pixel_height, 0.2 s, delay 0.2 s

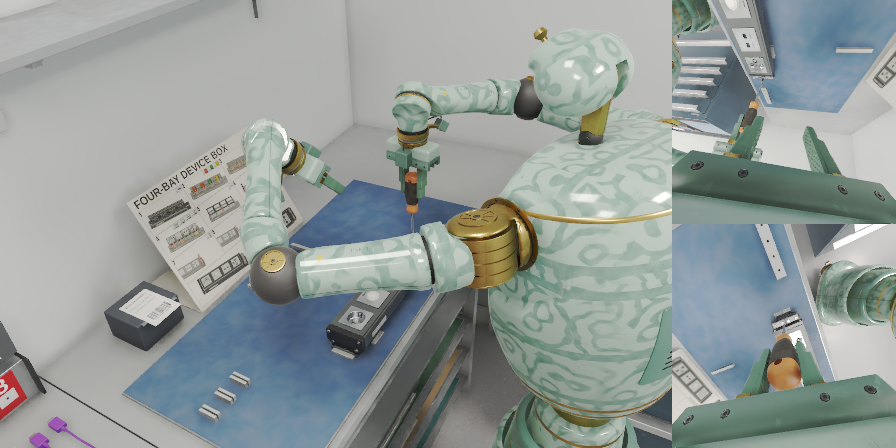R 122 686 1125, 0 100 0, 75 0 -66, 33. L -64 619 1063, 50 73 46, -68 0 73, 55. Base. Camera 904, -4 56 83, 100 8 0

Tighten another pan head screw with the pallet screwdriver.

R411188218500394500467 L327182285 B500500500
